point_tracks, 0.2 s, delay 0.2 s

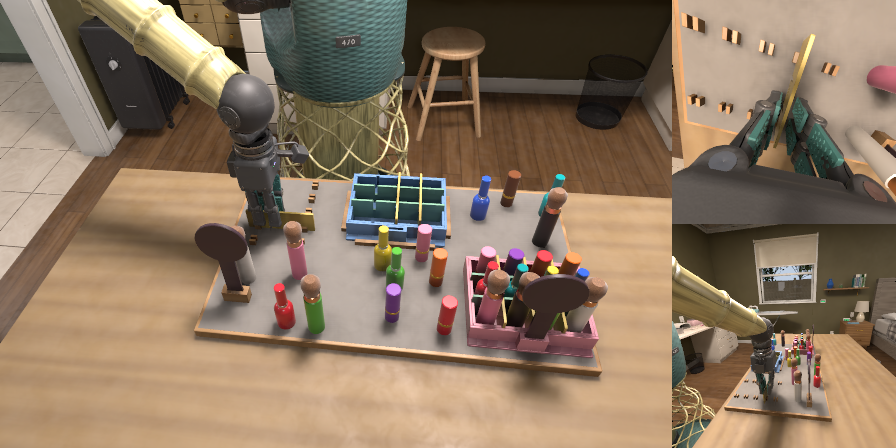R -125 -22 885, 5 69 72, -14 72 -68, 18. Camera 679, -5 -69 -72
0: (256.7, 160.6, 0.798)
1: (269.9, 204.1, 0.898)
2: (265.1, 218.5, 0.872)

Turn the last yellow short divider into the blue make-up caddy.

0: (256.4, 160.4, 0.798)
1: (268.5, 207.3, 0.891)
2: (266.0, 214.9, 0.878)
